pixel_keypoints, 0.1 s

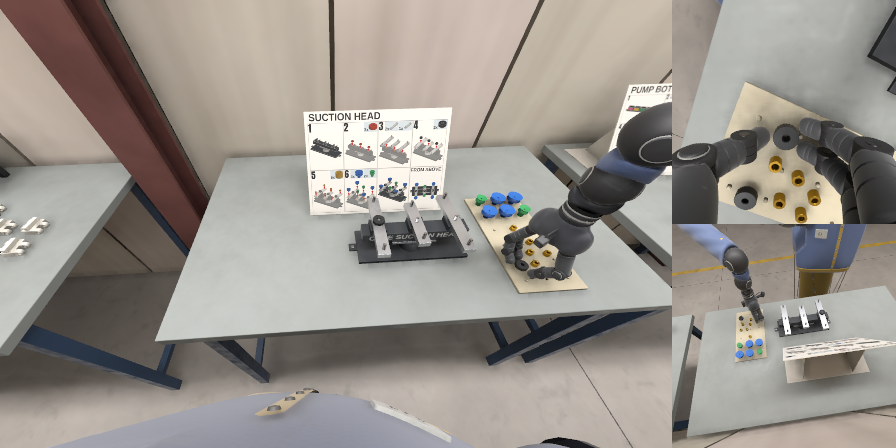R 484 101 630, 1 66 75, -42 -68 60, 31, tips 0 -28 176, 15 26 178, -15 26 178. Base. Camera 576, -1 -66 -75

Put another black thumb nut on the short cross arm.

R717514500695567504679548496t500504500i500496500m500495500 B500500500
